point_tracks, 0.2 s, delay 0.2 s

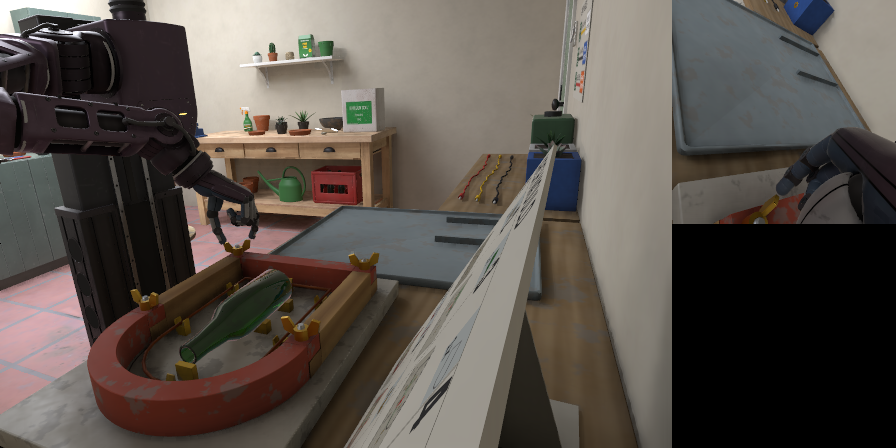R -165 19 731, 6 96 29, 95 -14 27, 22, tips 10 15 104, 14 63 105, 5 36 62, -8 34 55, -18 33 50. Base. Camera 321, -6 -95 -29
0: (227.0, 162.9, 0.697)
1: (223.6, 235.9, 0.725)
2: (249.2, 232.2, 0.737)
3: (0.010, 0.015, 0.104)
4: (0.014, 0.063, 0.105)
5: (0.005, 0.036, 0.062)
6: (-0.008, 0.034, 0.055)
7: (-0.018, 0.033, 0.050)
base: (0.000, 0.000, 0.000)

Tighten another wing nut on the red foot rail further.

0: (277.7, 152.9, 0.647)
1: (272.8, 232.4, 0.673)
2: (297.3, 227.1, 0.691)
3: (0.013, 0.016, 0.104)
4: (0.012, 0.063, 0.105)
7: (-0.017, 0.033, 0.050)
